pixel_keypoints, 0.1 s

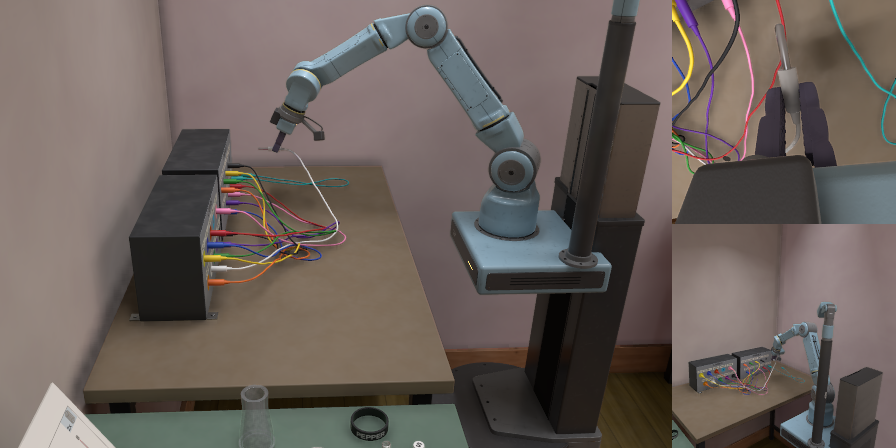R -157 -205 1788, -42 81 42, 9 -42 90, 12. Base. Camera 748, 1 -90 -43

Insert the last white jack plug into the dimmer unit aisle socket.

R442324515424386514425382509 B500500500
